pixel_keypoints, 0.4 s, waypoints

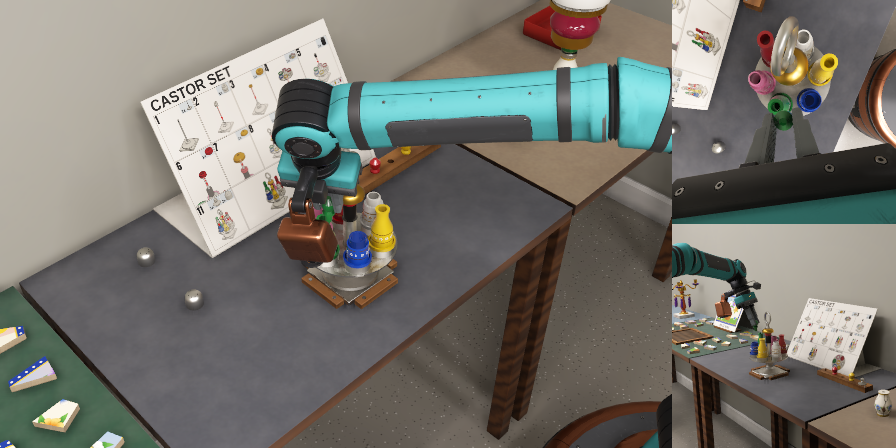R -12 -33 1241, 11 46 88, 97 15 -20, 20. Camera 1009, -2 -75 -66

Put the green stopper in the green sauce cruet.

R475399515480458513492461516
